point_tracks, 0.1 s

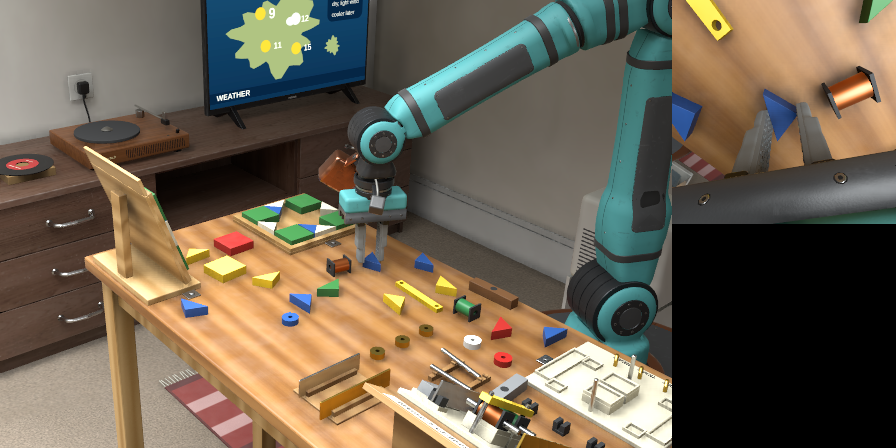R 61 54 1503, -3 91 42, -97 8 -24, 25. Base. Camera 702, 3 -91 -42
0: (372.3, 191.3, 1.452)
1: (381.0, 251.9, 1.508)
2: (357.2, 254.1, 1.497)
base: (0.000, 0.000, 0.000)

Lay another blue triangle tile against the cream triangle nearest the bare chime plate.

0: (372.6, 188.0, 1.450)
1: (378.7, 249.0, 1.504)
2: (359.7, 250.7, 1.496)
